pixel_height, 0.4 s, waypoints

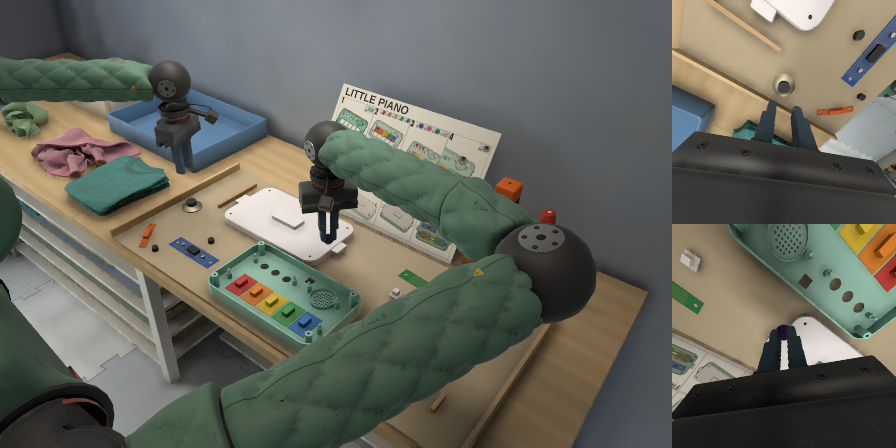R -8 702 921, 0 100 0, -98 0 -20, 10. L -350 674 1144, 0 100 0, -35 0 -94, 22. Camera 802, 1 59 81, 100 -1 0

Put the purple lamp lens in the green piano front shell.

R271237095500458501490 L183165128
